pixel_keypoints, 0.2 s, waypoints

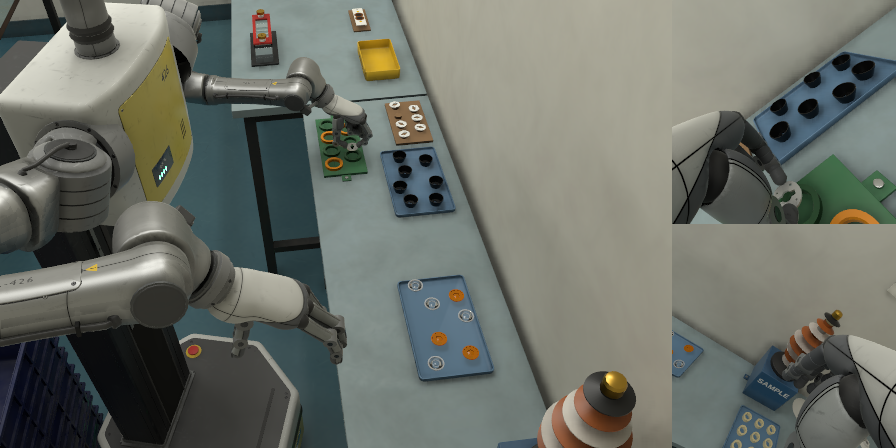R -63 148 812, 8 70 71, 100 -7 -4, 104, tips 9 -10 133, 25 112 135, 7 113 135, -11 113 131. L 43 -206 1717, 8 75 66, -100 5 7, 11, tips 17 -32 122, 18 -70 124, 7 -48 69, -11 -45 62. Base. Camera 1920, -3 -70 -71

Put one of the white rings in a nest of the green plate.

R435582500 L512329505511388505519387505t500495498i501505498m500500500r500500500 B500500500
